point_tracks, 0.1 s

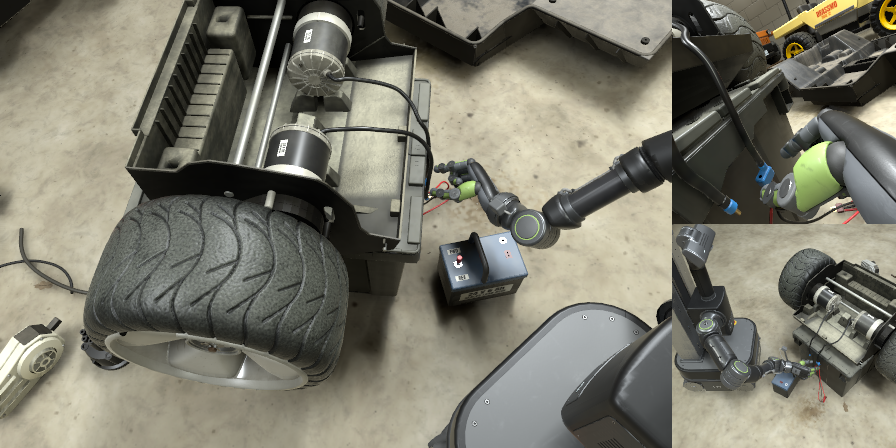R 203 -87 1041, -86 4 51, 20 -89 41, 23, tips 16 23 114, 18 75 113, 7 49 70, -12 46 63, -26 44 58. Camera 1119, -10 -47 -88
0: (499.8, 173.9, 0.981)
1: (436.5, 188.4, 1.033)
2: (439.1, 169.8, 1.050)
3: (0.016, 0.023, 0.114)
4: (0.018, 0.075, 0.113)
5: (0.007, 0.049, 0.070)
6: (-0.012, 0.046, 0.063)
7: (-0.026, 0.044, 0.058)

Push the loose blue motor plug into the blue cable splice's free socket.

0: (489.9, 177.4, 0.987)
1: (427.5, 189.2, 1.042)
2: (431.2, 170.6, 1.058)
3: (0.016, 0.023, 0.113)
4: (0.017, 0.077, 0.113)
6: (-0.012, 0.046, 0.064)
7: (-0.025, 0.044, 0.057)
